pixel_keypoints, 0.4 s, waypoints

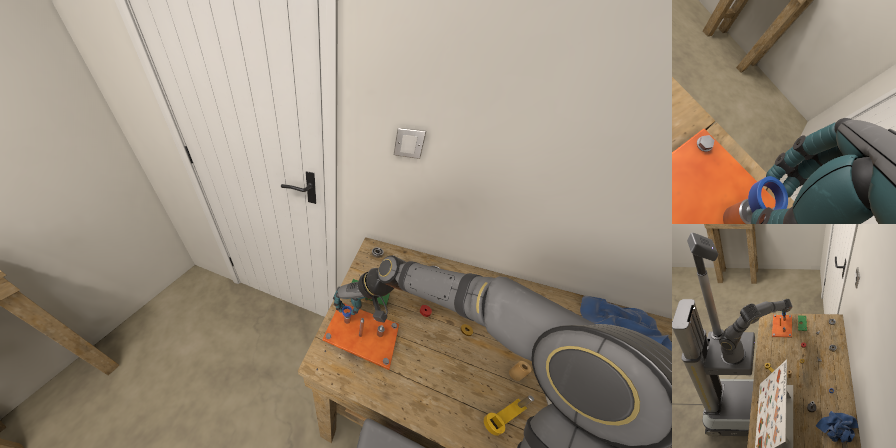R 32 241 632, 0 80 60, -92 -23 32, 20, tips 13 23 105, 20 56 105, 5 55 104. Base. Camera 644, 0 -80 -60

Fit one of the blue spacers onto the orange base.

R513587511515629514507625506t500516495i499491498m501494498 B500501500
